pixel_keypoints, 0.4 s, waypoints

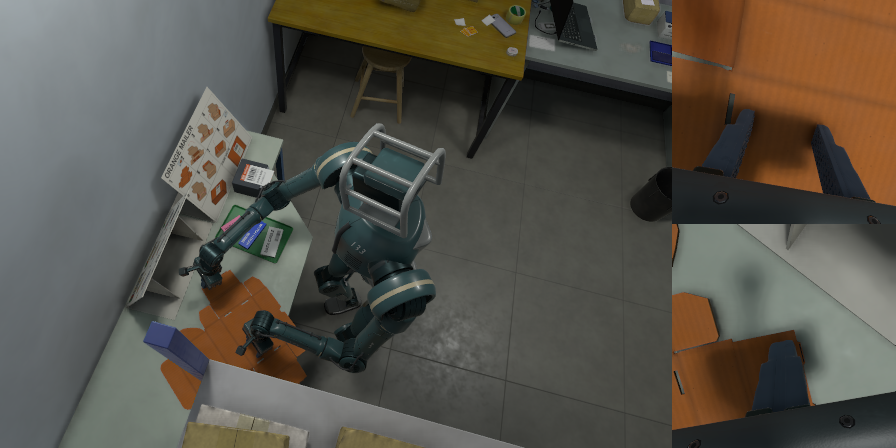R -464 214 1673, -32 56 77, -59 -75 30, 0. L -280 422 1620, -26 56 78, -61 -73 32, 52. Base. Camera 1671, 5 -43 -90

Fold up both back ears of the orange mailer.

R364575498360603496358596496 L416648513406655513420683511 B500500500
